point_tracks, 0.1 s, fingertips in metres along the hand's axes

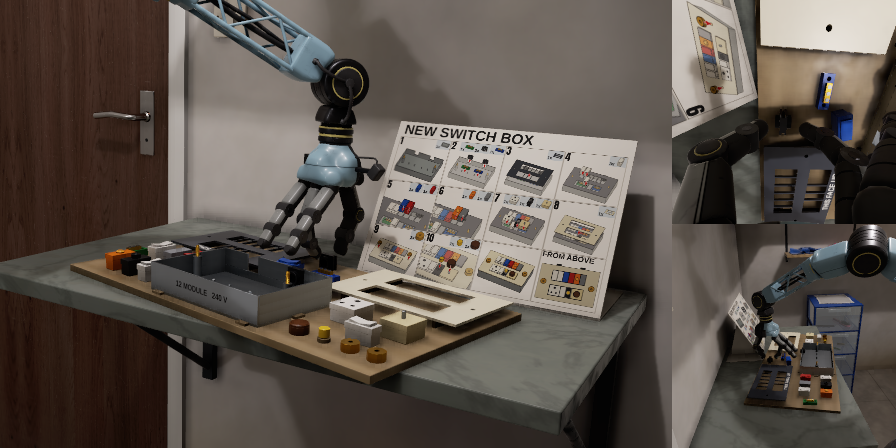R -14 35 1401, -7 98 17, -66 8 -75, 41, tips 0 -34 176, 30 124 157, 0 31 178, -30 124 157. Camera 374, 4 -98 -20
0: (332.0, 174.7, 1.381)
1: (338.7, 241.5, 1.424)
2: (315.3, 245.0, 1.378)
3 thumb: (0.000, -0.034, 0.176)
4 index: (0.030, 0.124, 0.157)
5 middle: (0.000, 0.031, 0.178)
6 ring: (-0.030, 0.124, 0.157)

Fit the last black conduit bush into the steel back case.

0: (331.9, 181.8, 1.383)
1: (334.7, 248.7, 1.419)
2: (319.0, 251.3, 1.389)
3 thumb: (0.000, -0.022, 0.176)
4 index: (0.030, 0.123, 0.157)
5 middle: (0.000, 0.020, 0.178)
